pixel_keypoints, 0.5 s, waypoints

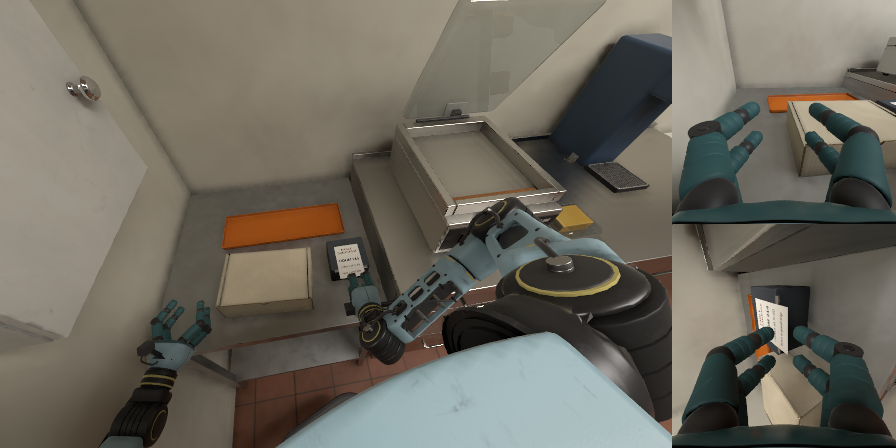R 59 164 701, -14 -28 95, 9 95 29, 19, tips 18 -18 131, 19 18 131, -19 18 131, -19 -18 131. L -358 208 618, 2 -74 68, 100 0 -4, 50, tips 18 33 131, 19 -33 131, -19 -33 131, -19 33 131. Base. Head -31 50. Camera 752, 0 -64 -77

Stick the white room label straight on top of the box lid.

R526615582516566559517585567t500500500i500500500m500500500r500500500 L330707499367626500340625500t500500500i500500500m500499500r500501500 B500500500 E501500
